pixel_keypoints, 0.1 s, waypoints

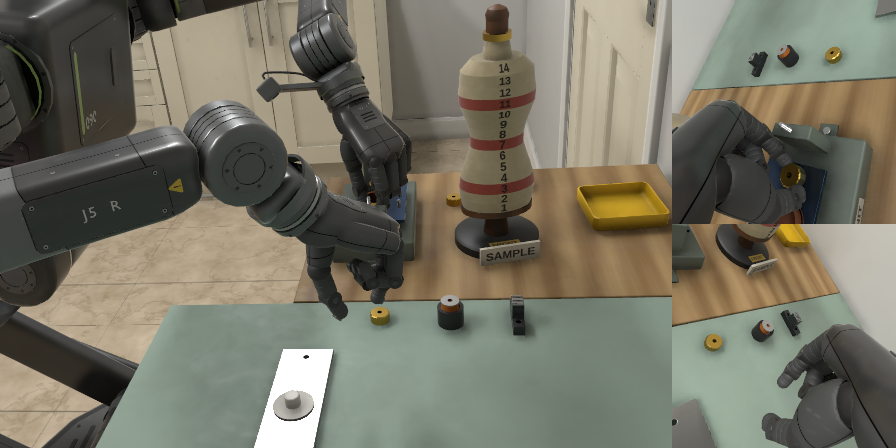R 22 74 725, 10 87 49, 88 -31 37, 15, tips 15 26 124, 15 68 126, 7 43 74, -10 40 66, -21 39 60. L 50 -26 990, 10 87 49, -57 -35 74, 8, tips 15 -30 125, 16 -63 126, 6 -43 74, -10 -40 66, -21 -39 59. Base. Camera 518, -10 -87 -48

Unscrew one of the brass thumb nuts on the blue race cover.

R510451499505621499539600501t500500500i500500500m500500500r500500500l500500500 L529347500528470492543471507t500484495i502515495m500500496r500500496l501500497 B500500500
